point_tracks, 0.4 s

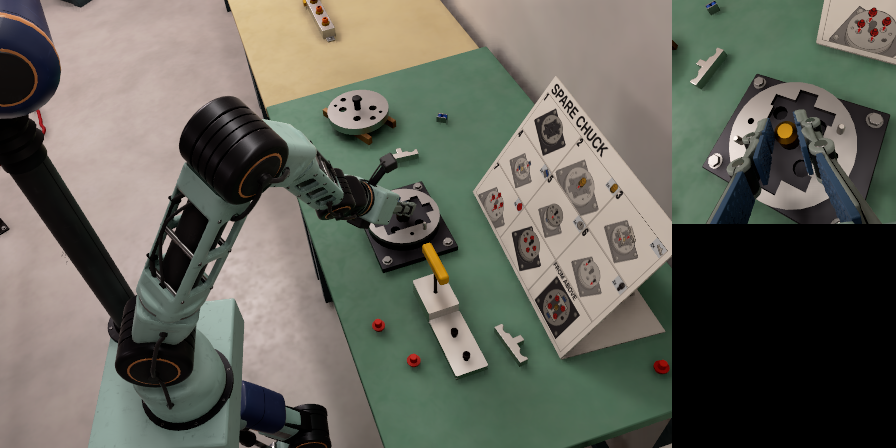R 129 -39 1274, 49 3 87, 79 40 -46, 25. Base. Camera 1015, -12 -66 -75
0: (372.9, 199.8, 1.170)
1: (390.0, 199.4, 1.284)
2: (408.7, 208.0, 1.264)
base: (0.000, 0.000, 0.000)

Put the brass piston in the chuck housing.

0: (373.4, 203.1, 1.176)
1: (395.4, 204.8, 1.285)
2: (403.7, 208.6, 1.276)
